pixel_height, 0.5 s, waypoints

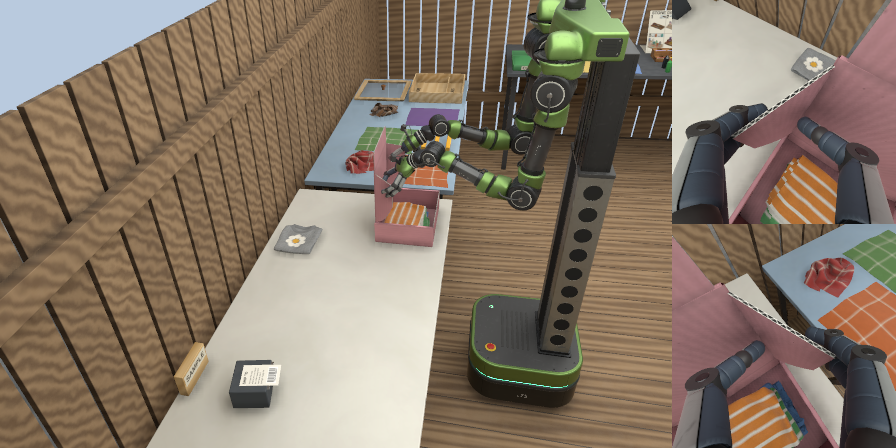R 185 1040 2024, -54 67 51, 69 0 72, 46, tips 0 -30 144, 12 31 146, -12 35 146. L 114 1040 1743, -72 67 -19, -26 -1 97, 35, tips 0 23 143, 12 -26 145, -12 -31 146. Base. Camera 1299, -4 56 82, 100 7 0

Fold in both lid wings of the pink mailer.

R397156260500486500476t500513497i500489498m500486498 L388185260500514500489t500493499i500506499m500509499 B500499500
